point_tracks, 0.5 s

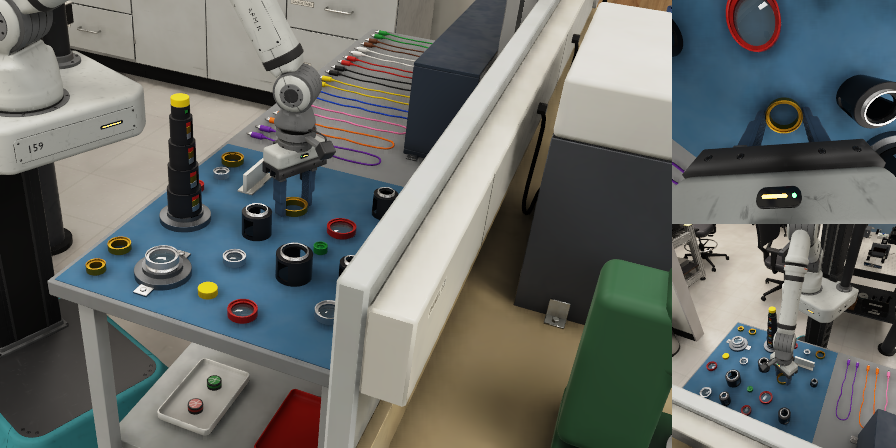R -77 -37 1420, -6 85 52, -74 31 -60, 52. Base. Camera 732, 6 -85 -52
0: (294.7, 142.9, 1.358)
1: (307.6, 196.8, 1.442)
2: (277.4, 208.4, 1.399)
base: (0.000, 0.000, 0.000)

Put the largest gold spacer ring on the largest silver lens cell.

0: (294.4, 130.8, 1.329)
1: (305.2, 187.4, 1.409)
2: (279.4, 197.1, 1.373)
